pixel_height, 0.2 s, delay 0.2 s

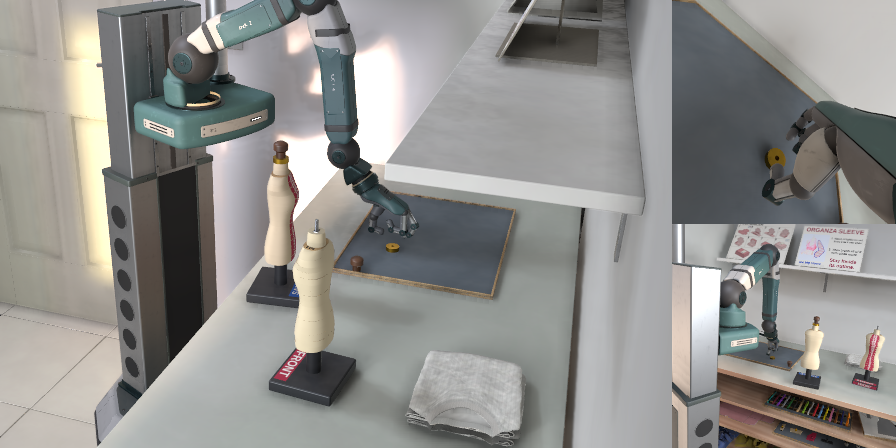R 157 827 1724, 5 100 4, 92 -3 -39, 25, tips 16 19 106, 16 75 107, 7 44 74. Base. Camera 861, 1 42 91, 100 -3 0

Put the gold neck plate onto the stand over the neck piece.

R391240022500499500501t500500500i500500500m500500499 B500500500
